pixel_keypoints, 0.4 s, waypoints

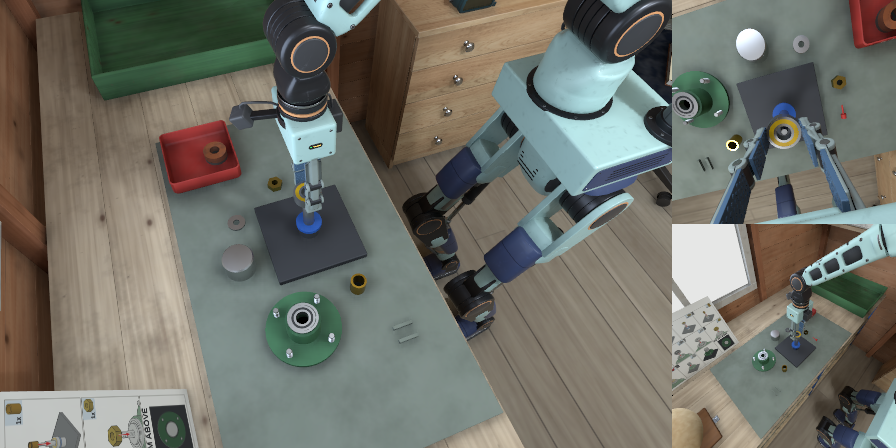R -47 -59 725, -2 53 85, -36 -80 48, 46. Base. Camera 748, 3 -52 -85

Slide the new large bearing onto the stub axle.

R469382523477474523465435516 B500500500
